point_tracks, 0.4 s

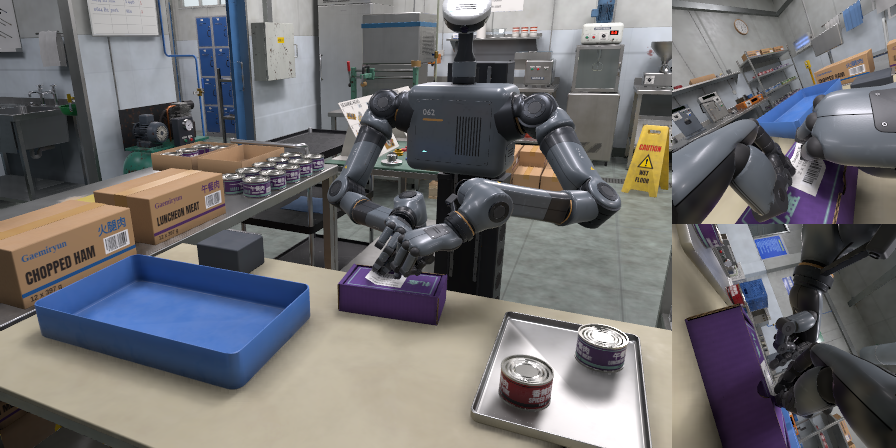R 97 91 1100, -56 77 -30, 13 -28 -95, 0, tips 16 43 123, 24 55 124, 6 53 125, -14 43 56. L 129 103 1052, -38 84 39, 84 13 52, 0, tips 25 -43 81, 23 -47 124, 6 -44 75, -13 -40 67. Base. Camera 1371, -2 -95 -32
0: (410.8, 222.4, 1.136)
1: (380.2, 267.4, 1.110)
2: (382.2, 265.5, 1.091)
3: (0.016, 0.043, 0.123)
4: (0.024, 0.055, 0.124)
5: (0.006, 0.053, 0.125)
6: (-0.014, 0.043, 0.056)
10: (426.2, 224.3, 1.004)
11: (403.3, 274.8, 1.057)
12: (395.5, 273.9, 1.047)
13: (0.025, -0.043, 0.081)
14: (0.023, -0.047, 0.124)
15: (0.006, -0.044, 0.075)
16: (-0.013, -0.040, 0.067)
base: (0.000, 0.000, 0.000)

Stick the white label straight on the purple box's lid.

0: (410.5, 222.8, 1.136)
1: (379.9, 268.0, 1.110)
2: (382.0, 266.1, 1.091)
3: (0.021, 0.070, 0.111)
4: (0.023, 0.040, 0.117)
5: (0.006, 0.038, 0.116)
6: (-0.013, 0.043, 0.057)
10: (426.0, 233.1, 1.017)
11: (403.5, 282.5, 1.070)
12: (395.8, 281.8, 1.059)
13: (0.025, -0.043, 0.080)
14: (0.024, -0.048, 0.124)
15: (0.006, -0.044, 0.076)
